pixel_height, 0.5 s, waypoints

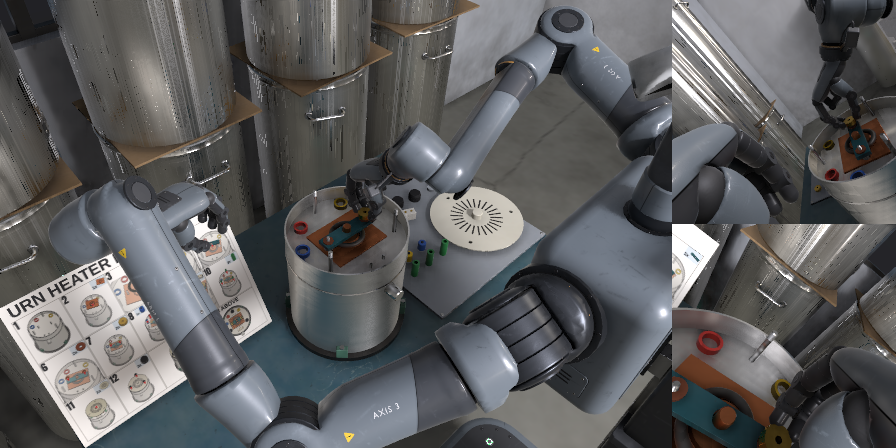R 57 724 768, 2 100 -1, -59 2 81, 17, tips 15 29 123, 25 64 124, 6 62 123, -14 43 56. L -195 618 599, 18 94 30, -49 34 -80, 20, tips 17 -29 123, 25 -65 125, 6 -65 124, -14 -66 121. Base. Camera 991, 0 70 71, 100 0 0

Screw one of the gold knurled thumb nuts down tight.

R362209268501484501505t500497500i500503500m500503500r500500500 L208234373500500500501t500501500i500500500m500500500r500500500 B500500500
